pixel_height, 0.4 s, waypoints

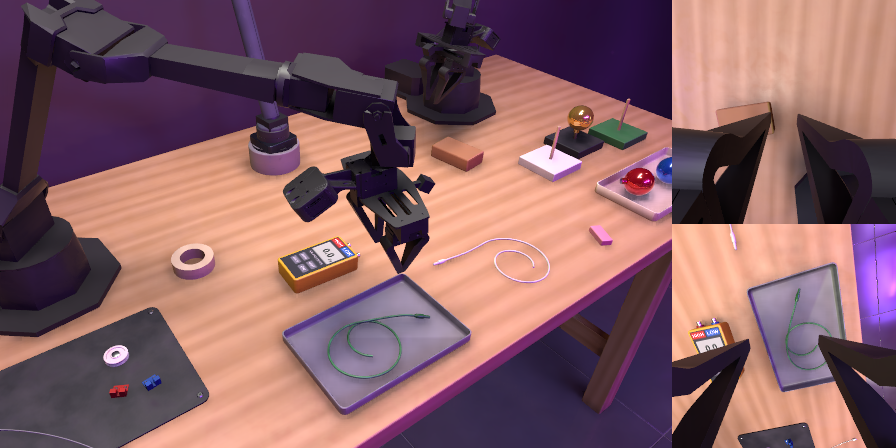R 62 441 536, 8 100 5, 38 1 -93, 62. L 191 445 1016, -20 97 -14, -53 1 85, 24. Camera 564, 0 60 80, 100 0 0

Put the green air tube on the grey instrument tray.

R376245129500500501504 L433095119500500500499
